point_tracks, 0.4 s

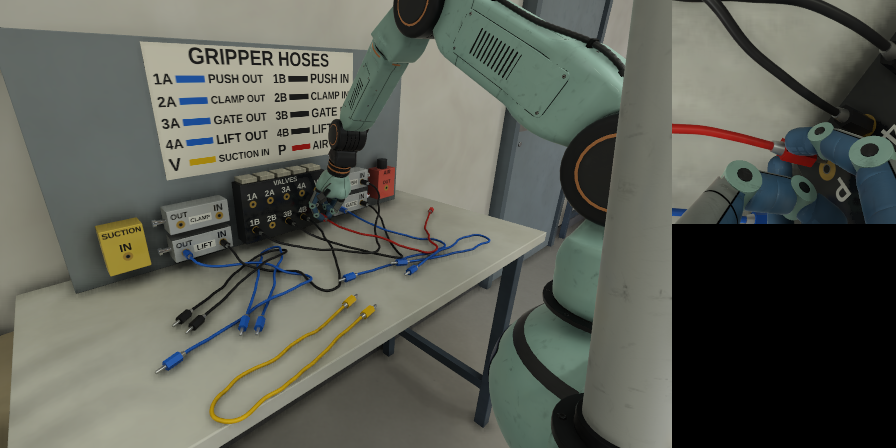R -28 -20 995, -22 77 60, -60 -59 54, 19, tips 0 28 100, 12 3 142, -12 3 142. Base. Camera 413, -1 -93 -37
0: (334.3, 180.4, 0.923)
1: (329.1, 220.1, 0.984)
2: (321.0, 212.1, 1.005)
3: (0.000, 0.028, 0.100)
4: (0.012, 0.003, 0.142)
5: (-0.012, 0.003, 0.142)
base: (0.000, 0.000, 0.000)

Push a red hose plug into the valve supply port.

0: (334.8, 178.9, 0.928)
1: (328.0, 217.0, 0.994)
2: (323.0, 212.1, 1.007)
4: (-0.002, 0.002, 0.135)
5: (0.002, 0.002, 0.135)
